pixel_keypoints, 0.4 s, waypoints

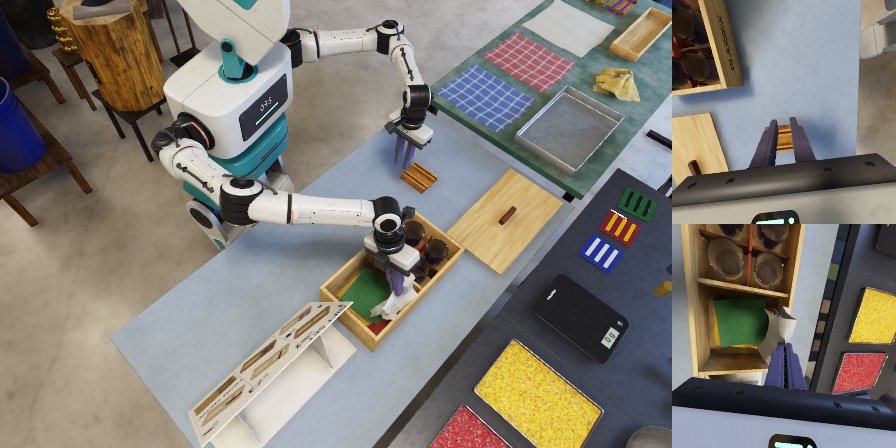R 153 163 1109, 18 71 68, 69 41 -60, 3. L 207 -196 1388, -3 54 84, -72 -60 36, 22. Base. Camera 1211, 4 -54 -84

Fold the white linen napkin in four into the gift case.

R555550505557594503561599507 L571365500 B500500500
